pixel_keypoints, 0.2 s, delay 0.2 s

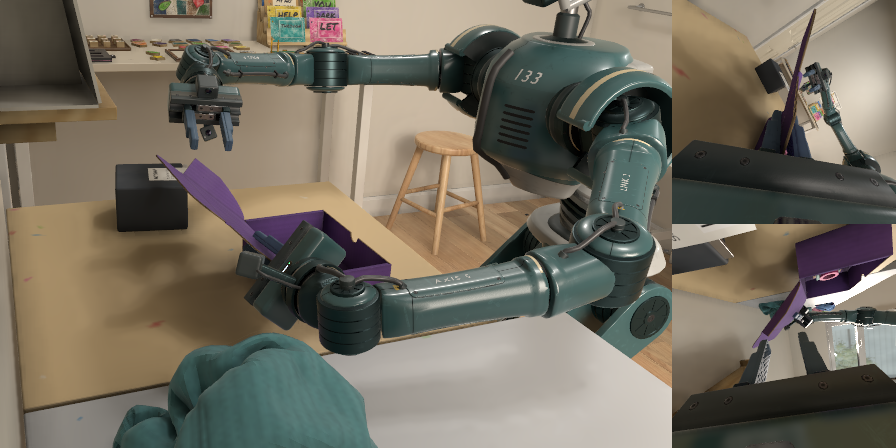R -187 -125 1069, 23 68 -70, 95 1 32, 40. L -95 28 877, -52 -31 80, 60 -79 8, 10. Base. Camera 1275, 7 -92 -39

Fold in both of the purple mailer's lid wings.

R367308500 L468590501432517501420534502 B500500500
